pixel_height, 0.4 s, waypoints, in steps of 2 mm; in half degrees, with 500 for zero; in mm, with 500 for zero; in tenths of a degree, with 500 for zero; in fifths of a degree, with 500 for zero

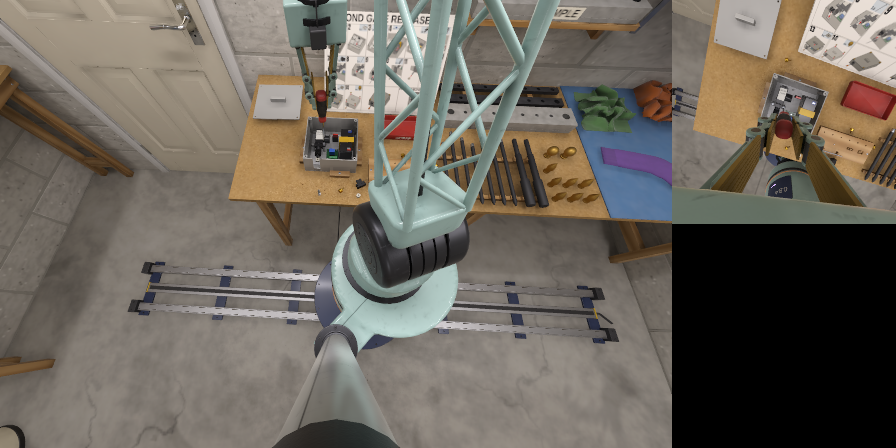R -41 500 571, 0 100 0, 99 0 13, 28. Base. Head -45 69. Camera 1557, 0 93 36, 100 0 0

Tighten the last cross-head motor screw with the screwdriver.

R320099525500500500472 B500500500
